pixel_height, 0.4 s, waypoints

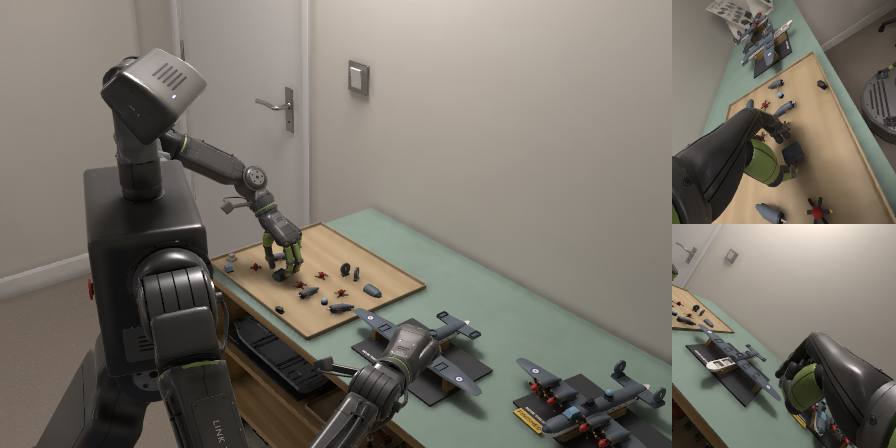R 142 810 1085, 29 76 58, 36 -65 67, 0, tips 21 44 80, 18 47 124, 6 44 74, -10 40 66, -22 38 59. L -126 931 1614, 0 100 -1, -80 0 60, 39, tips 15 -20 124, 24 -73 125, 6 -74 125, -10 -40 66, -22 -39 59. Base. Camera 969, 0 45 89, 100 -1 0

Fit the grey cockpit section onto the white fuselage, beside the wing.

R412359159500501500500t500500500i500501501m500500501r500500500l500500500 L280272022501499501500t500501500i500500500m500500500r500500500l501499499 B500500500
